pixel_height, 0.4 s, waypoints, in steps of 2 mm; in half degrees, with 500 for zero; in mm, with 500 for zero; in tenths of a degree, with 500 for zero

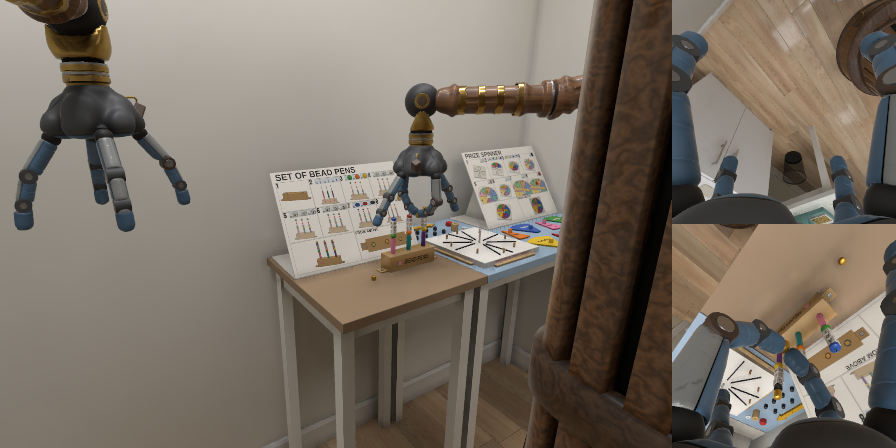R 207 264 955, 0 100 0, -48 0 88, 6, tips 0 -12 163, 128 0 171, 0 14 163, -127 0 172. L -359 135 588, 0 100 0, 79 0 62, 195, tips 0 110 179, 110 0 179, 0 -110 179, -110 0 179. Base. Camera 1225, -1 28 96, 100 2 0

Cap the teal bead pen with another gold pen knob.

R409202490500492500494t500503498i500500500m500495497r500500500 L111205545 B500500500
